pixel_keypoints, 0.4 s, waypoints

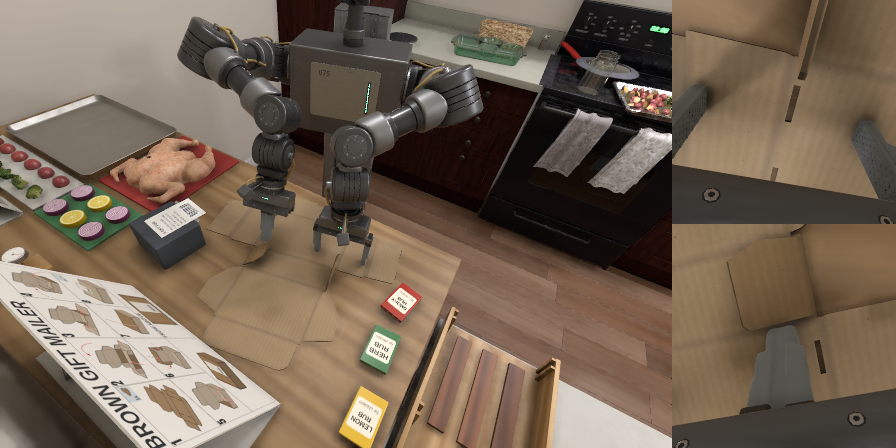R -171 28 808, -17 89 42, -95 -26 17, 0. L 11 71 813, -8 73 68, -95 -26 18, 109. Base. Camera 642, 6 -70 -71

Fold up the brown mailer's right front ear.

R418414557425476579415472580 L508492507478533508530556506 B500500500
